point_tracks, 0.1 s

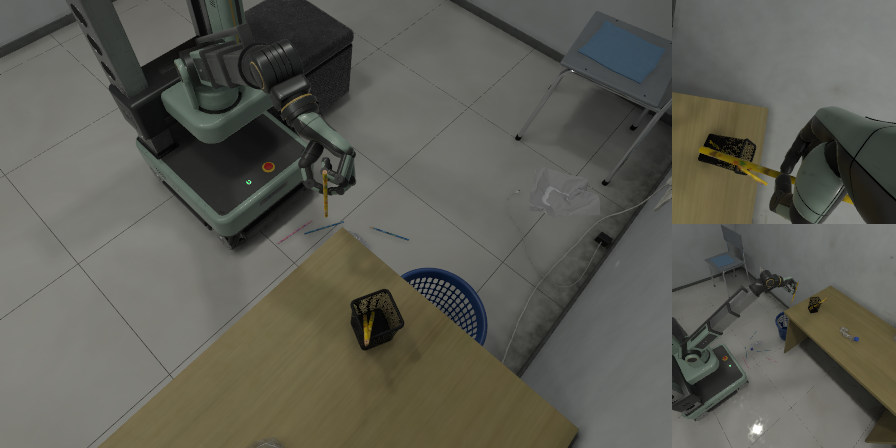R -17 -47 760, -14 99 8, 99 14 -4, 0, tips 19 36 106, 19 54 108, 6 44 67, -10 41 60. Camera 1624, 3 -49 -87
0: (334.5, 125.9, 0.751)
1: (319.4, 195.0, 0.761)
2: (330.8, 196.6, 0.760)
3: (0.019, 0.036, 0.106)
4: (0.019, 0.054, 0.108)
5: (0.006, 0.044, 0.067)
6: (-0.010, 0.041, 0.060)

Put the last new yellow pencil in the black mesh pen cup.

0: (344.3, 138.8, 0.740)
1: (328.7, 208.8, 0.748)
2: (340.4, 210.4, 0.747)
3: (0.019, 0.039, 0.105)
4: (0.019, 0.051, 0.107)
